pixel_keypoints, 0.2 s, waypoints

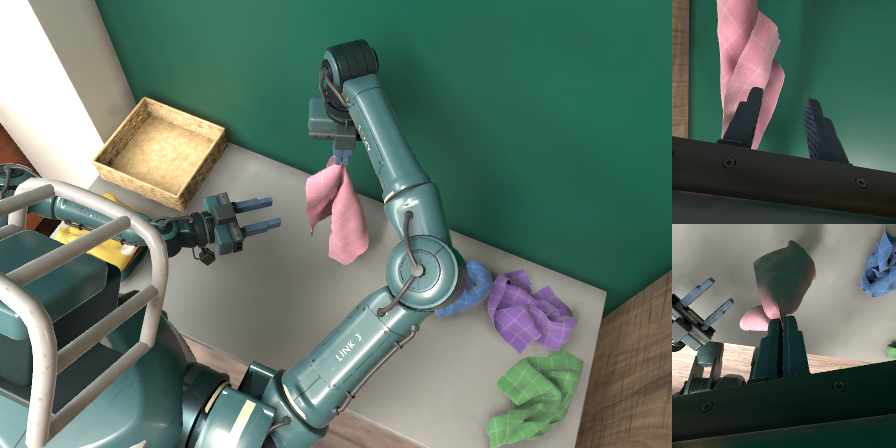R 11 -114 929, -4 48 87, 100 3 3, 2. L -131 -22 1099, 90 -23 37, -38 -82 43, 40. Base. Camera 1911, 5 -48 -88

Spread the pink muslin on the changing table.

R509328500500398500511399500 B500500500
